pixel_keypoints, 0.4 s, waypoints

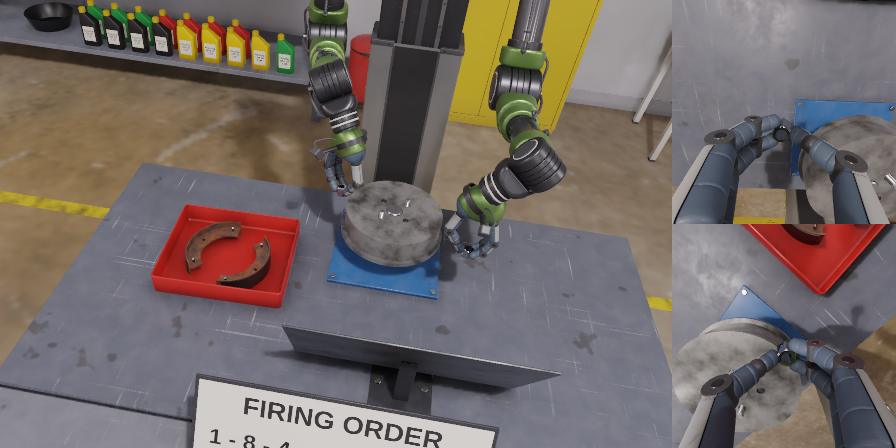R 16 -81 1269, -7 74 67, -61 -57 56, 9, tips 0 -13 144, 12 14 147, -12 12 146. L 265 48 1164, -7 74 67, -98 -19 11, 9, tips 0 14 144, 12 -13 146, -12 -12 147. Base. Camera 1821, 7 -74 -67

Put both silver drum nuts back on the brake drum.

R554387471550458477542453470t500510496i500489496m500492497 L640389549623457545632458547t500489496i500509497m500510496 B500500500
